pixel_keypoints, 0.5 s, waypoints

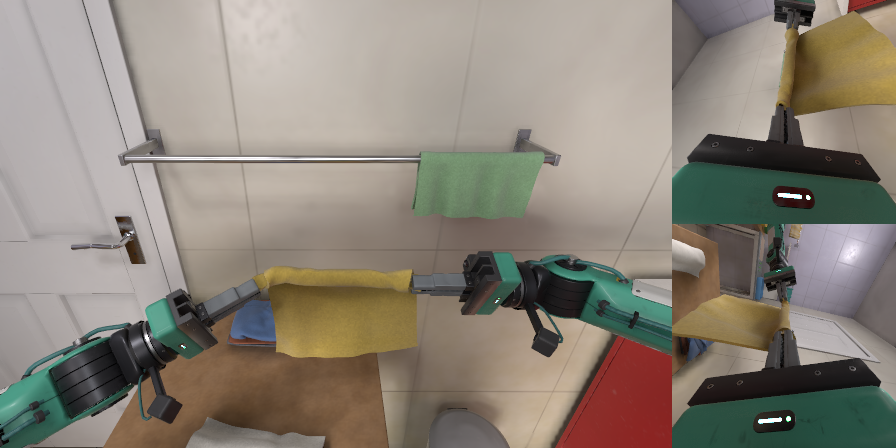R 123 89 483, -100 -1 0, 0 -62 -78, 2. L -125 97 476, 84 -44 32, -1 57 82, 2. Base. Head 0 28. Camera 1461, 0 -88 -47

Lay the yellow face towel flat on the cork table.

R663590501581591500584587503 L329650523414598499412595503 B500500500 E500501
